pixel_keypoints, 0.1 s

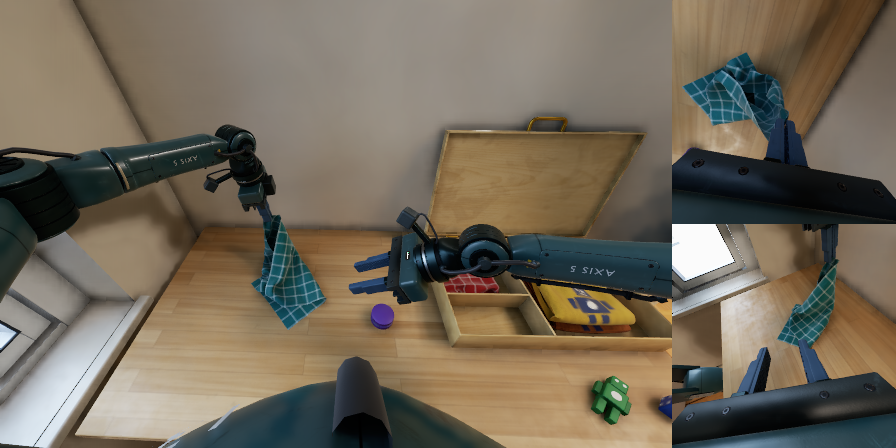R 44 99 467, -79 30 53, 24 -64 73, 40. L -179 -21 650, 10 67 74, -10 -73 68, 2. Base. Head 4 42. Camera 1321, 0 -74 -67

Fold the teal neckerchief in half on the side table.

R584557501 L420431501436481504434493496 B499511500 E500500
